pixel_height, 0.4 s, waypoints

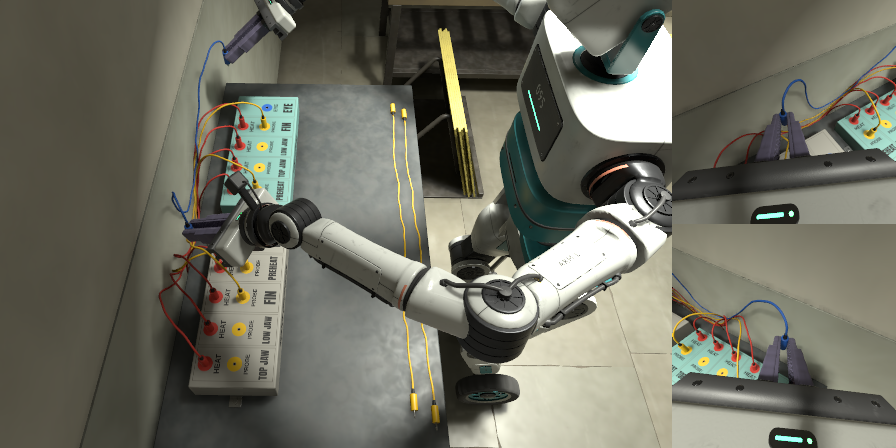R -242 747 968, -76 58 -30, -37 0 93, 13. L -248 747 478, -75 58 32, 40 1 92, 12. Base. Camera 971, 1 83 55, 100 -1 0

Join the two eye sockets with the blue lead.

R257059203499501502488 L235206204501500501488 B500500500
